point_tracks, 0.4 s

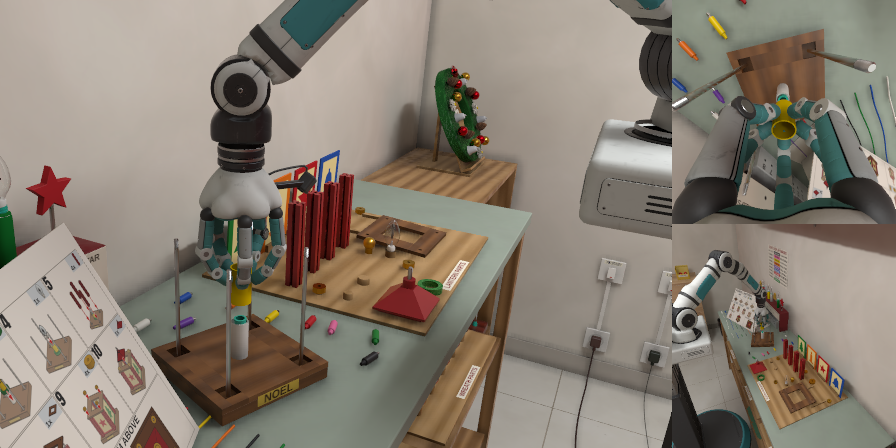R -130 66 875, -5 94 34, -38 30 -88, 24, tips 0 -21 146, 19 -6 146, 12 16 146, -12 16 146, -19 -6 147. Base. Camera 526, 6 -94 -34
0: (240.1, 187.2, 0.834)
1: (247.8, 266.0, 0.894)
2: (231.2, 277.8, 0.856)
3: (0.000, -0.021, 0.146)
4: (0.019, -0.006, 0.146)
5: (0.012, 0.016, 0.146)
6: (-0.012, 0.016, 0.146)
7: (-0.019, -0.006, 0.147)
base: (0.000, 0.000, 0.000)

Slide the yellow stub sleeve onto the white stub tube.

0: (240.8, 198.9, 0.841)
1: (245.1, 278.5, 0.894)
2: (234.3, 286.4, 0.868)
3: (0.000, -0.017, 0.144)
4: (0.011, -0.005, 0.142)
5: (0.009, 0.011, 0.144)
6: (-0.008, 0.011, 0.143)
7: (-0.012, -0.003, 0.143)
